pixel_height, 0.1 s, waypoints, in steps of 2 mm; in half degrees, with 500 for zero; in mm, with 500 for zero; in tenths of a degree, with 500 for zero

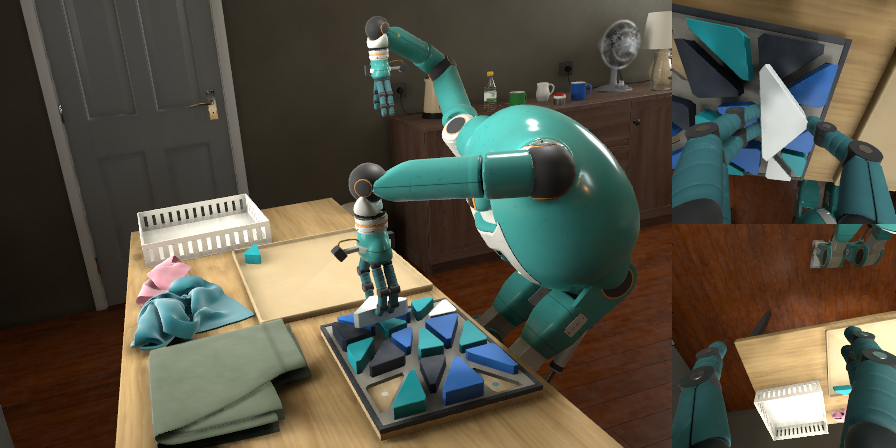R 120 267 1831, 0 100 0, 16 0 -99, 126, tips 0 -75 146, 12 74 147, -12 74 147. L 34 512 1012, 0 100 0, -39 0 92, 46, tips 0 32 145, 12 -31 147, -12 -31 146. Base. Camera 1361, -3 33 94, 100 9 0

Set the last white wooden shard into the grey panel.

R381107547i500500500m500500500 L375323424500458500486t500492498i500506498m500508499 B500500500
